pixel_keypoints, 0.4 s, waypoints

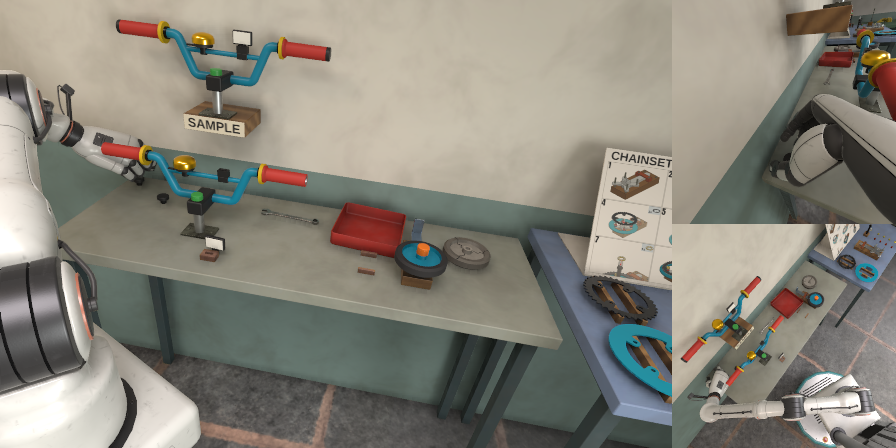R -573 -171 1176, -4 32 95, 99 12 0, 25, tips 21 34 177, 22 99 178, 9 62 106, -14 57 94, -30 56 84. Base. Camera 1377, 10 -85 -52

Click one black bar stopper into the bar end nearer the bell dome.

R283387501297416501309418500t500502500i499499500m500500499r500500500l501500500 B500500500
